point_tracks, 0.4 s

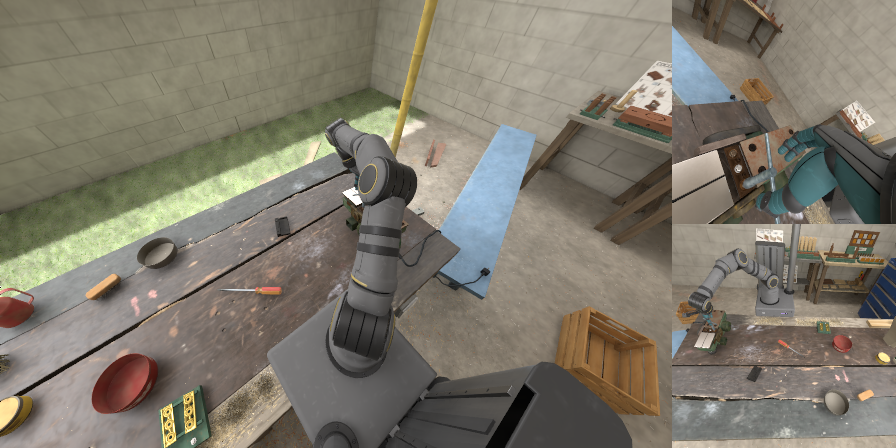R 102 -112 772, 0 61 79, 84 44 -33, 52, tips 13 7 105, 20 72 105, 6 72 105. Base. Head -38 52. Camera 1560, 0 -62 -78
0: (368.9, 161.7, 0.677)
1: (355.5, 186.5, 0.784)
2: (374.0, 194.6, 0.760)
3: (0.013, 0.007, 0.105)
4: (0.020, 0.072, 0.105)
5: (0.006, 0.072, 0.105)
base: (0.000, 0.000, 0.000)
head: (-0.669, 0.899)

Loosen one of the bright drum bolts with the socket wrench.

0: (368.8, 164.5, 0.684)
1: (354.2, 192.7, 0.779)
2: (375.0, 193.1, 0.778)
4: (0.020, 0.071, 0.105)
5: (0.006, 0.071, 0.105)
head: (-0.667, 0.899)
